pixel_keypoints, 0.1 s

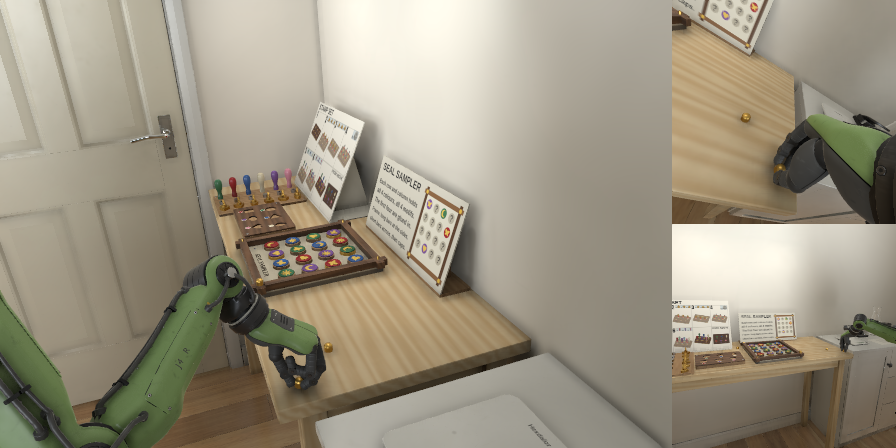R -61 250 816, 6 92 38, 100 -8 3, 7, tips 15 34 125, 24 57 125, 6 56 125, -10 40 63. Base. Camera 561, -7 -92 -39

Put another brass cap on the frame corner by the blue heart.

R457605499458701500470700499t502517494i497492497m500492497r500500498 B500500500
